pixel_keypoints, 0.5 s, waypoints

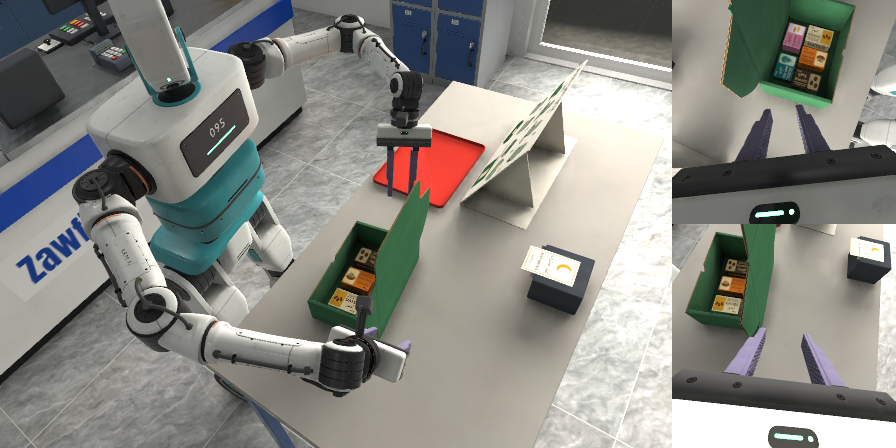R 103 226 927, 37 9 93, 88 28 -38, 60. L 162 -82 1206, -1 93 37, -100 -3 6, 40. Base. Camera 1818, -12 -65 -75

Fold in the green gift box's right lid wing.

R533687500533661500571684500 L606374480582442480606451464 B500500500
